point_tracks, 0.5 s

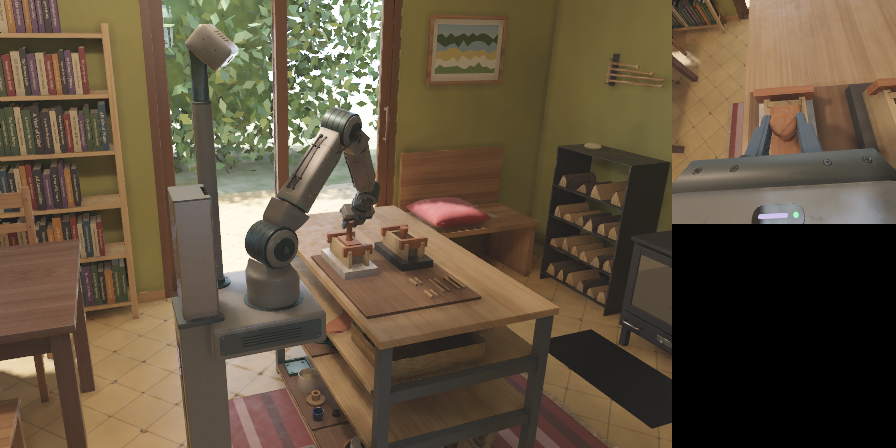R 49 2 2127, -26 48 84, 93 -11 35, 30. Base. Camera 863, 1 -95 -32
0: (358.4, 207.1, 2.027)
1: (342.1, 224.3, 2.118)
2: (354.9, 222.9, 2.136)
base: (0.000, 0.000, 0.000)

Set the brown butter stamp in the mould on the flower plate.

0: (358.2, 210.3, 2.031)
1: (343.3, 227.3, 2.124)
2: (353.5, 226.1, 2.138)
